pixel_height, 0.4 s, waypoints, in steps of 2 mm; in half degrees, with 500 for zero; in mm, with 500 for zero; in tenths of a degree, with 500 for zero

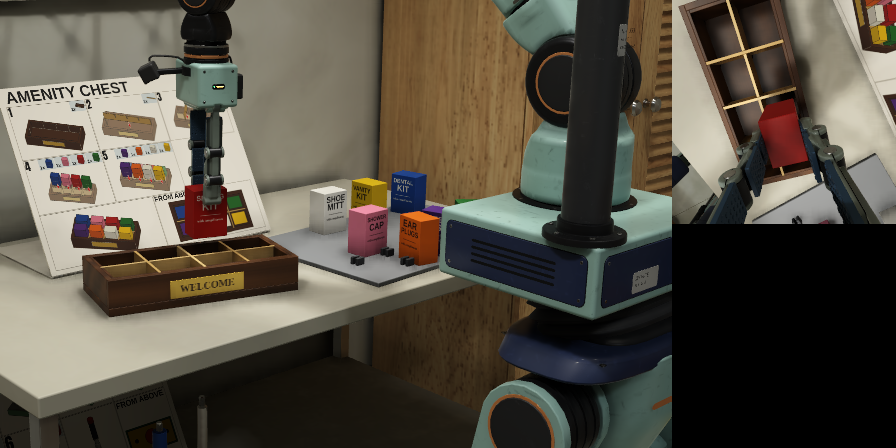R -182 383 1591, -1 100 -1, -46 0 89, 36. Base. Camera 1389, 1 26 96, 100 -2 0

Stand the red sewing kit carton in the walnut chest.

R205188501500500500495
